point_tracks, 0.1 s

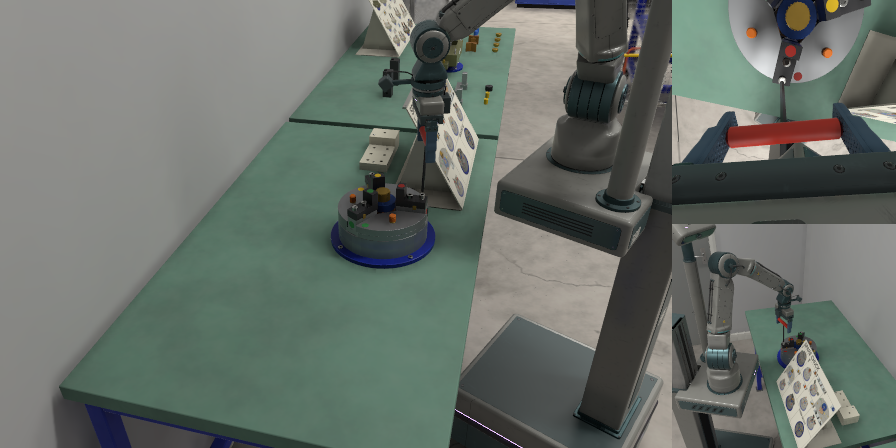R 194 -168 1313, 5 84 55, -4 -55 84, 95. Base. Camera 1679, -4 -84 -55
0: (427.0, 91.6, 1.247)
1: (429.8, 157.1, 1.265)
2: (420.9, 133.5, 1.361)
base: (0.000, 0.000, 0.000)

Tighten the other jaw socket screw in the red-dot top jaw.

0: (426.2, 91.5, 1.248)
1: (439.6, 153.8, 1.276)
2: (409.9, 135.9, 1.353)
